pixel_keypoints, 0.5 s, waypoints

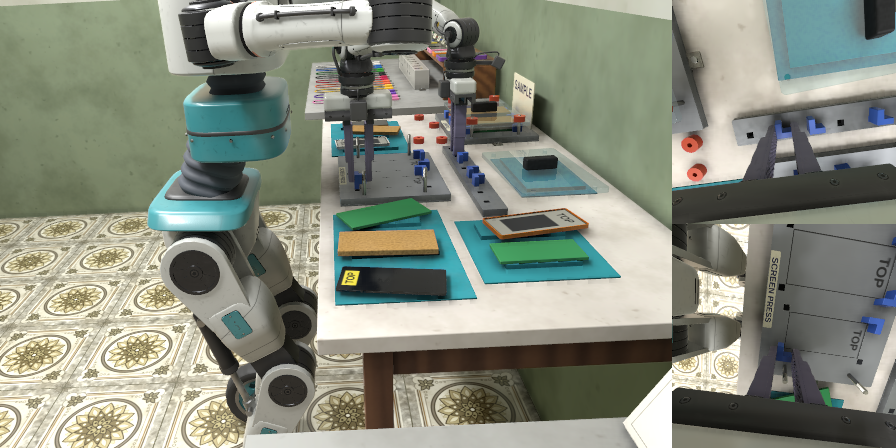R 49 -100 1209, 5 91 41, 100 -5 0, 23. L 285 -179 1399, 5 92 39, 2 39 -92, 23. Base. Camera 437, -5 -92 -40

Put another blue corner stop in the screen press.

R521348504514435504532433504 L621309500621389502617383498 B500500500
